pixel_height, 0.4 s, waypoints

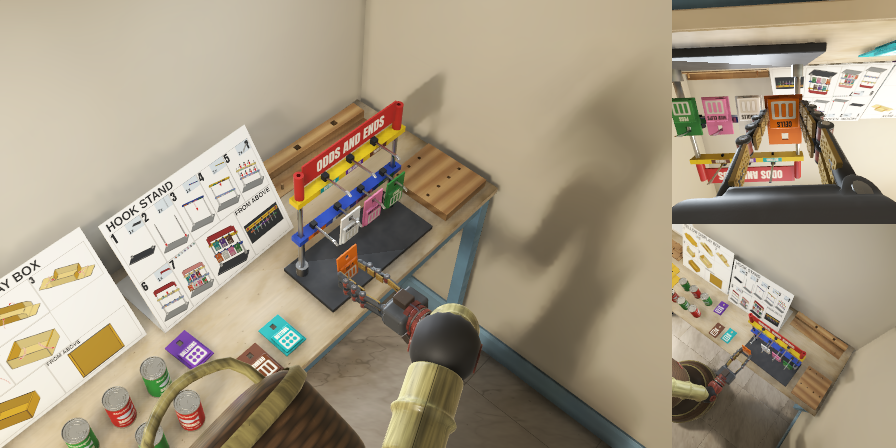R 60 1376 972, -71 10 70, -70 1 -71, 50. Base. Camera 1481, 1 78 63, 100 -1 0

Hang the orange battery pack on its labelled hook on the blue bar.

R348267109508500509497 B500500500
